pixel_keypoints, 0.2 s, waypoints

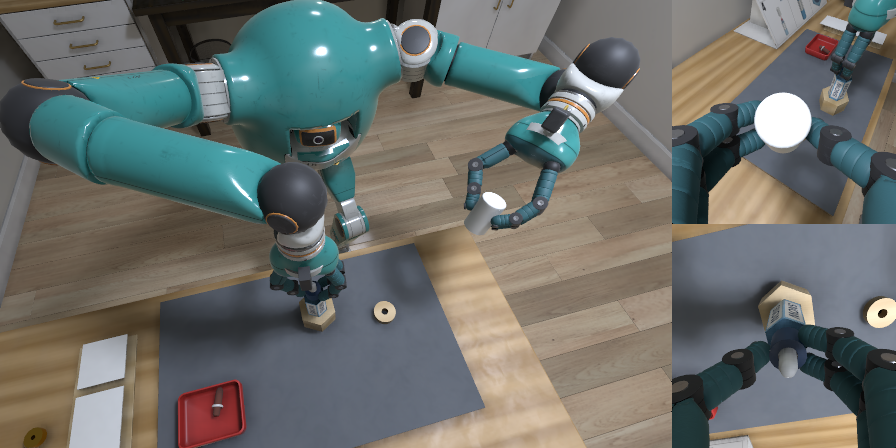R -40 103 557, 2 55 83, 99 -10 4, 18, tips 0 -17 145, 12 18 146, -12 18 146. L 208 -19 486, -61 79 11, -70 -59 40, 25, tips 0 22 145, 12 -20 146, -12 -20 146. Base. Camera 1496, -1 -55 -84

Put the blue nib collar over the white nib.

R468541501461601497487591505t500497500i500503500m500502500 L707372500640469494658487506t500476490i500521491m500520492 B500500500
